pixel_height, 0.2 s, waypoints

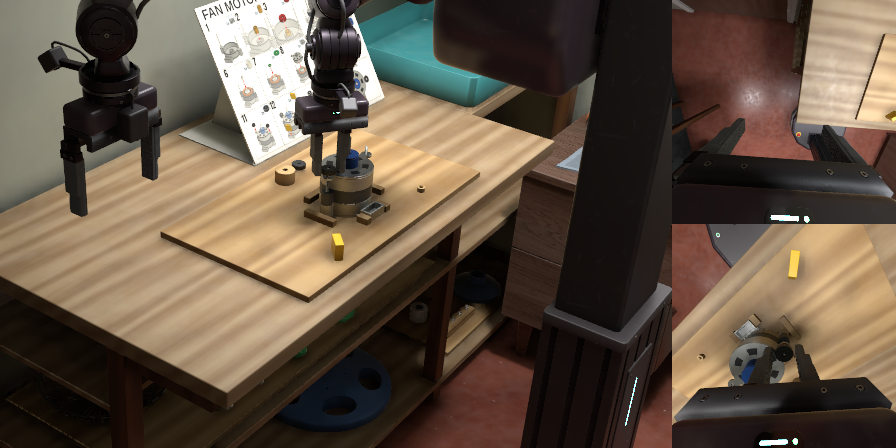R 36 843 1643, 1 100 0, -93 1 -36, 31. L -231 659 1200, 0 100 0, 57 0 82, 110. Base. Camera 953, 3 50 86, 100 -6 0

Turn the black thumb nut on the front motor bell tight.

R328165109499446500500 L114185294 B500500500
